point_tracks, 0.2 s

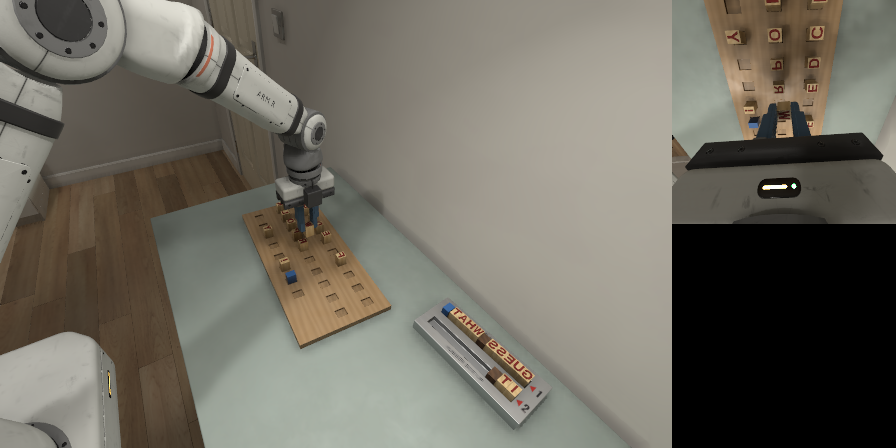R -63 -1 734, -1 76 65, 87 -31 38, 19. Base. Camera 1417, 1 -76 -65
0: (303.8, 176.4, 0.655)
1: (298.4, 225.2, 0.726)
2: (314.3, 219.7, 0.741)
base: (0.000, 0.000, 0.000)

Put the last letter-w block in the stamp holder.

0: (325.1, 187.4, 0.626)
1: (319.6, 236.5, 0.698)
2: (331.6, 232.0, 0.709)
